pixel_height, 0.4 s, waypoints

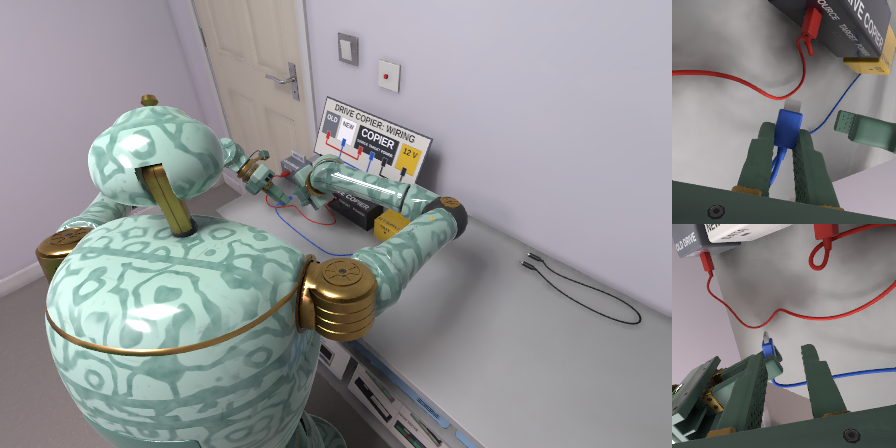R -136 659 819, -45 73 51, 54 68 -50, 30. L -193 689 843, 70 67 -25, 50 -70 -51, 17. Base. Camera 779, -4 68 73, 100 5 0

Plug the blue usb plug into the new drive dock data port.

R331212131490475469500 L290190081536500534483 B500500500
